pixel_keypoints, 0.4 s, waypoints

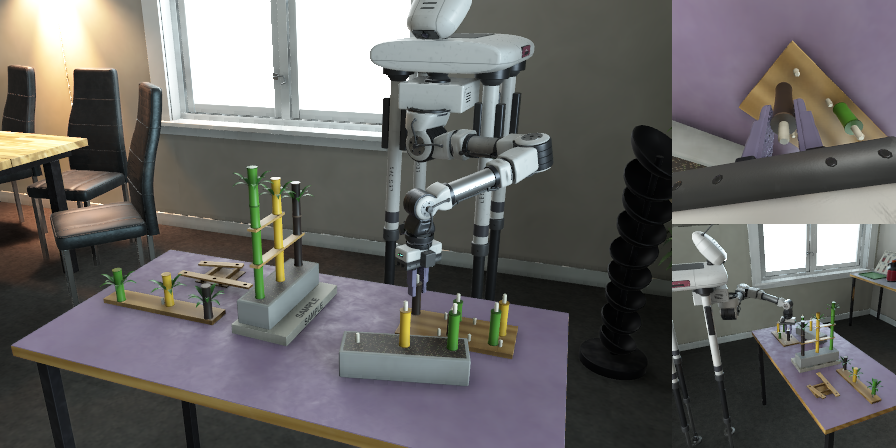R 203 163 1455, 1 94 35, 84 -20 51, 23. Base. Camera 761, -1 -94 -35

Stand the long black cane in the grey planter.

R550509400546585407553581400 B500500500
